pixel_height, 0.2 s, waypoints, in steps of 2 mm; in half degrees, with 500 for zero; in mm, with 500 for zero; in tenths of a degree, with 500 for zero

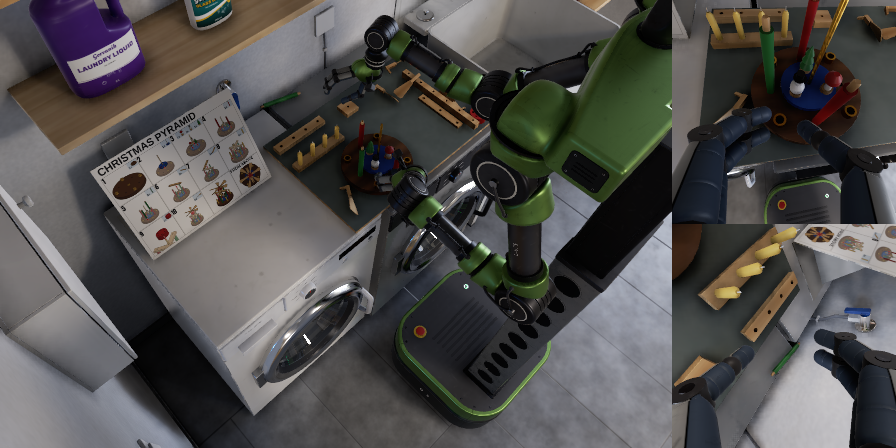R 19 1189 1159, -73 67 -14, -66 -74 -12, 60, tips 0 -39 145, 12 38 146, -12 38 147. L 163 1223 886, -37 71 60, 86 0 52, 26, tips 0 22 145, 12 -21 147, -12 -21 146. Base. Camera 2198, 1 86 51, 100 -1 0

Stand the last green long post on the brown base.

R334093503532478487501t500500500i500500500m500500500 L388175487500500500499t500500500i500501500m500501500 B500500500
